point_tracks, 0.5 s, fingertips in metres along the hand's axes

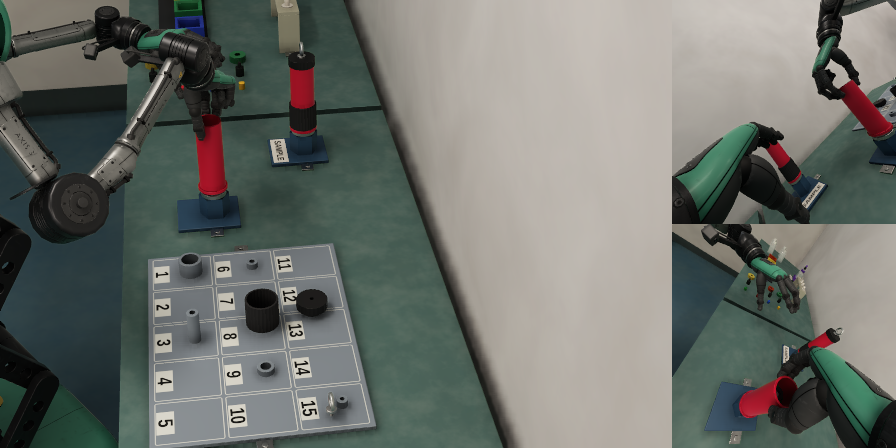R -231 -177 1986, 3 82 58, 21 -57 80, 39, tips 15 19 124, 23 71 125, 6 74 125, -10 43 56, -22 41 51. L -274 -284 2194, 64 75 14, -63 41 67, 96, tips 15 12 123, 21 -106 124, 4 -106 125, -12 -107 122, -28 -104 102. Base. Camera 1184, 0 -82 -58
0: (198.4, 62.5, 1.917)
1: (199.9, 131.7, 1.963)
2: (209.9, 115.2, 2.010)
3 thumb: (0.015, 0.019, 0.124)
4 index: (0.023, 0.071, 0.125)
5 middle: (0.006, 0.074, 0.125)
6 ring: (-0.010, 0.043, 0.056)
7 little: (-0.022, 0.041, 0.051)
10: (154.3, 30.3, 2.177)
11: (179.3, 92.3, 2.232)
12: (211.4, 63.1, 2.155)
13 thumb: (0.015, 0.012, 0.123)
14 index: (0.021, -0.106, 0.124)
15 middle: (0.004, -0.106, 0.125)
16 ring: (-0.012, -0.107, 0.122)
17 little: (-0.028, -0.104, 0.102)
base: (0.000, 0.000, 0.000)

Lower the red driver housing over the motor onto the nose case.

0: (199.0, 62.4, 1.921)
1: (195.3, 127.9, 1.977)
2: (215.7, 119.5, 2.000)
3 thumb: (0.016, 0.038, 0.120)
4 index: (0.022, 0.062, 0.123)
5 middle: (0.006, 0.062, 0.122)
7 little: (-0.021, 0.041, 0.051)
10: (154.5, 30.3, 2.176)
11: (179.4, 92.3, 2.232)
12: (211.5, 63.2, 2.155)
